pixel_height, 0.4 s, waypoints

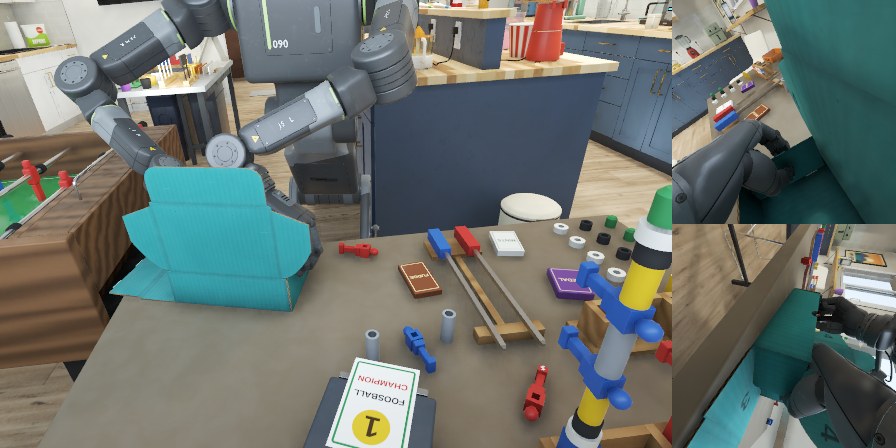R -295 409 604, -14 51 -85, 99 -2 -17, 0, tips 12 44 120, 24 56 124, 4 55 123, -10 43 56, -22 41 51. L -95 401 576, 0 97 -24, -97 5 22, 10, tips 15 -35 123, 24 -60 125, 6 -59 124, -10 -43 58, -21 -41 53. Base. Camera 450, -3 48 87, 100 5 0

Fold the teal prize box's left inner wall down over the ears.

R187271028501499501500t508522489i497485493m501489494r500500500l501499500 L294274033498497487491t504471487i497514495m500512494r500500498l500499499 B500500500
